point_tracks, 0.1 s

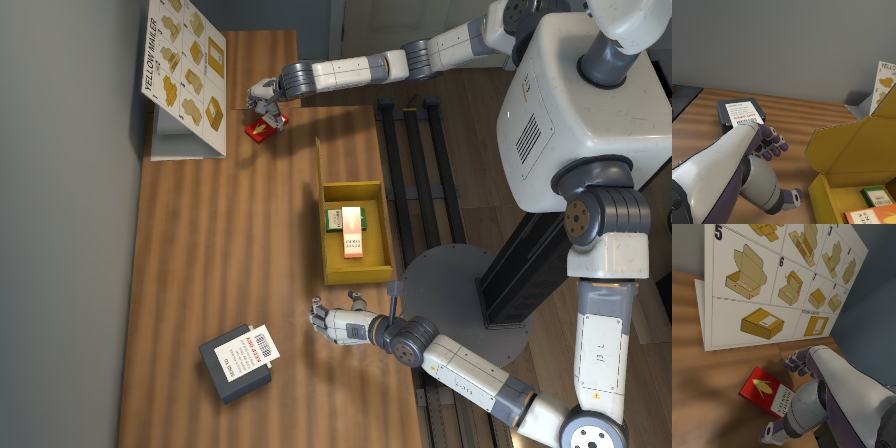R -182 -280 1496, -6 50 86, -73 -61 30, 90, tips 15 -6 124, 21 99 126, 4 100 125, -13 100 122, -28 99 105. L -2 157 1200, -22 -32 92, 97 -20 16, 56, tips 15 -11 124, 21 -82 125, 4 -82 126, -12 -82 121, -28 -84 109. Camera 1256, 5 -47 -88
0: (262.7, 82.3, 1.393)
1: (279.9, 127.0, 1.480)
2: (250.4, 103.8, 1.513)
3: (0.015, -0.006, 0.124)
4: (0.021, 0.099, 0.126)
5: (0.004, 0.100, 0.125)
6: (-0.013, 0.100, 0.122)
7: (-0.028, 0.099, 0.105)
10: (347.8, 326.3, 1.090)
11: (351.9, 294.4, 1.206)
12: (316.5, 302.5, 1.194)
13: (0.015, -0.011, 0.124)
14: (0.021, -0.082, 0.125)
15: (0.004, -0.082, 0.126)
16: (-0.012, -0.082, 0.121)
17: (-0.028, -0.084, 0.109)

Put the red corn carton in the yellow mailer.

0: (260.6, 87.8, 1.411)
1: (277.6, 131.0, 1.500)
2: (249.3, 107.1, 1.533)
7: (-0.027, 0.100, 0.104)
10: (347.9, 326.4, 1.090)
11: (351.9, 294.4, 1.206)
12: (316.5, 302.5, 1.194)
14: (0.021, -0.083, 0.125)
